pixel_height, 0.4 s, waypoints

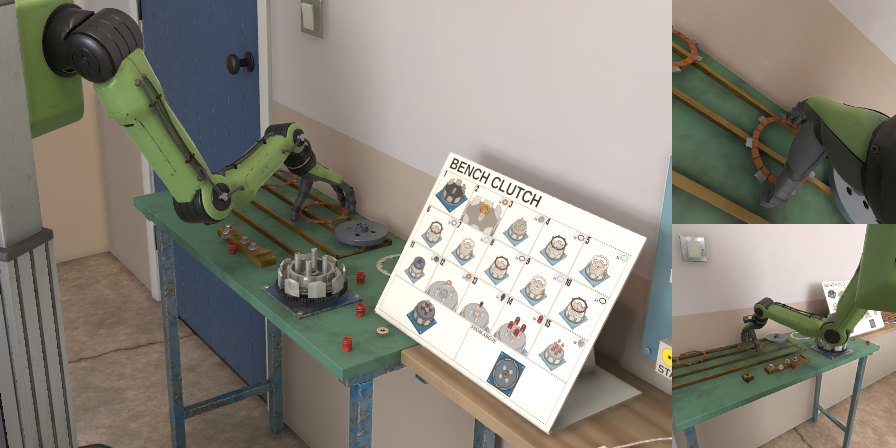R -30 830 1996, -2 100 1, 81 1 58, 96, tips 15 -21 118, 21 115 119, 4 115 120, -13 116 117. Base. Camera 844, 0 40 92, 100 -1 0

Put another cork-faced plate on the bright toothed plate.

R319212011500500500500t502504502i500500500m500500500r500500500 B500500500
